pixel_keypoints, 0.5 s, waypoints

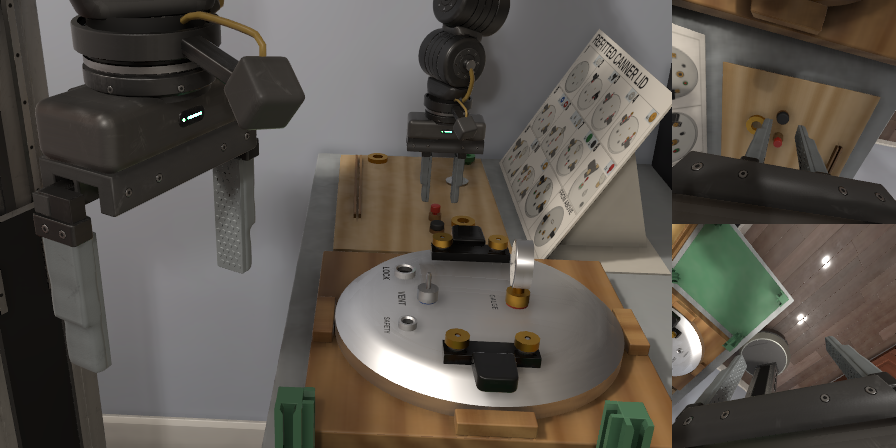R -93 38 455, -2 90 43, -50 36 -78, 110. L 158 -47 1244, -2 90 43, -100 -4 4, 33. Base. Camera 567, 2 -90 -43

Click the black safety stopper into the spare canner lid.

R316289499 L605384521583491521617492521 B500500500
